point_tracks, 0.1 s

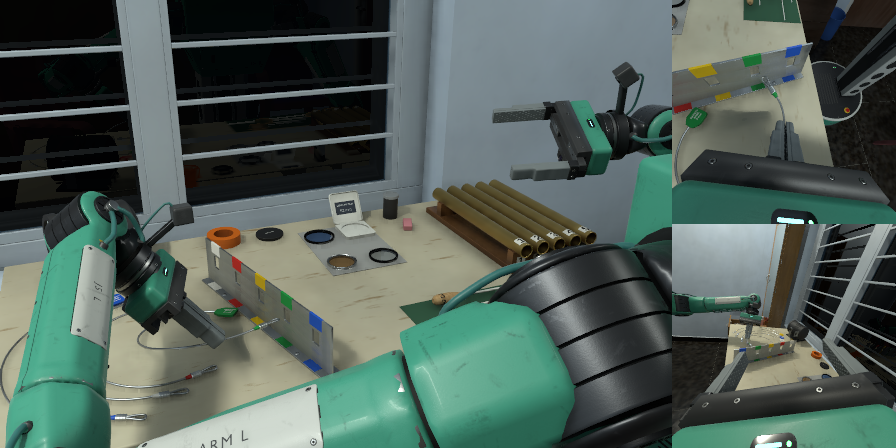R 243 -114 895, -100 7 2, -4 -74 68, 110. L -160 145 835, 65 66 38, 13 39 -91, 2. Camera 528, 0 -92 -40
0: (595.4, 135.2, 0.892)
1: (519.9, 173.4, 0.851)
2: (499.2, 112.7, 0.939)
10: (142.4, 276.2, 0.790)
11: (212.1, 338.9, 0.825)
12: (212.8, 329.9, 0.845)

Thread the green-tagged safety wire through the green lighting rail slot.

0: (595.6, 135.1, 0.892)
1: (520.1, 173.2, 0.851)
2: (499.4, 112.4, 0.938)
10: (143.1, 276.0, 0.790)
11: (212.8, 338.4, 0.826)
12: (213.5, 330.0, 0.844)
